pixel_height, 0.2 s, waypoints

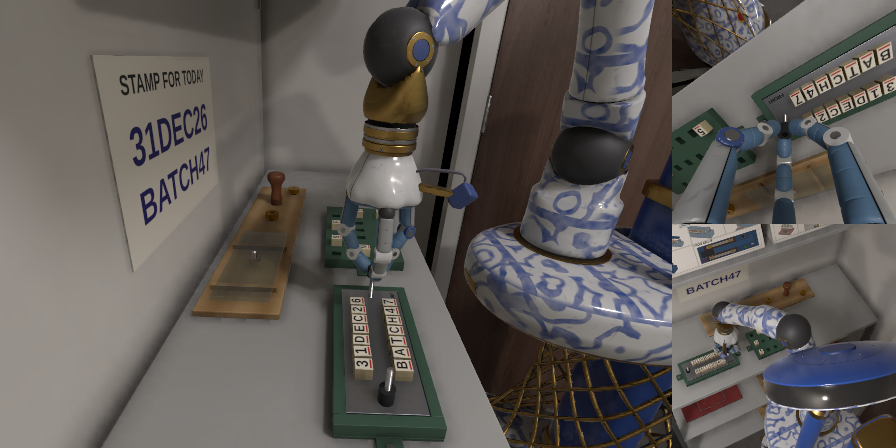R 63 238 417, -1 100 2, -86 0 -51, 11, tips 0 -13 146, 13 7 146, -11 7 146. Base. Camera 307, 2 40 91, 100 -5 0

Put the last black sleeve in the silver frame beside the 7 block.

R372275052500500500489t500505498i493497496m506497497 B500500500
